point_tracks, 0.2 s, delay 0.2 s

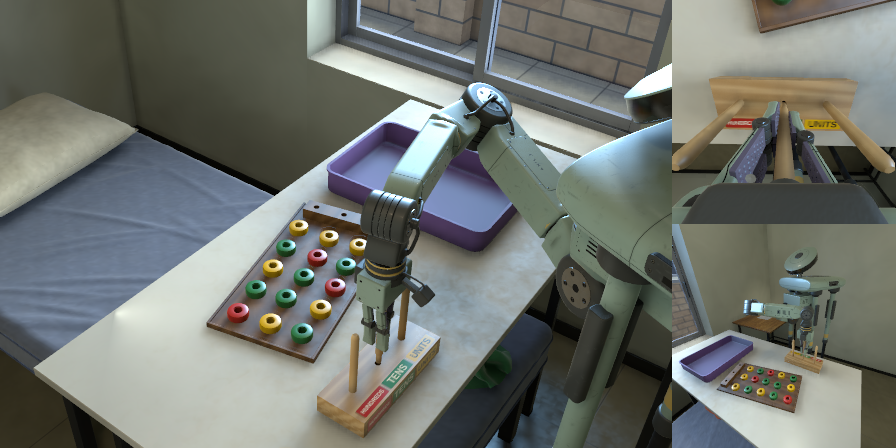R 73 183 1332, -2 79 61, 58 -49 65, 11. Base. Camera 1065, 2 -79 -61
0: (383.2, 279.1, 1.259)
1: (373.9, 338.5, 1.322)
2: (384.0, 327.7, 1.342)
base: (0.000, 0.000, 0.000)

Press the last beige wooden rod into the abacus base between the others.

0: (383.1, 284.4, 1.264)
1: (375.5, 341.4, 1.331)
2: (382.1, 334.4, 1.344)
